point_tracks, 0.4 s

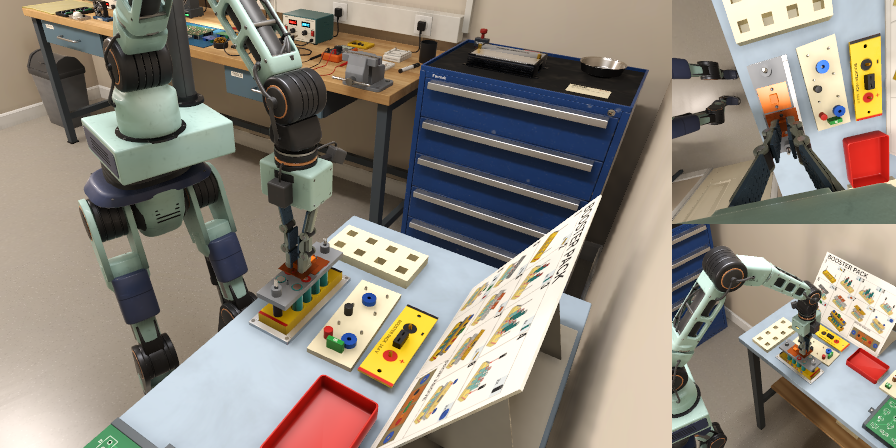R -63 56 843, -2 83 56, 84 32 -43, 12. Base. Camera 1488, 3 -83 -56
0: (295.9, 195.3, 0.775)
1: (289.8, 253.1, 0.849)
2: (305.0, 259.7, 0.836)
base: (0.000, 0.000, 0.000)

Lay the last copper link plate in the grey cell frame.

0: (290.8, 202.2, 0.778)
1: (287.6, 260.5, 0.850)
2: (297.1, 264.7, 0.841)
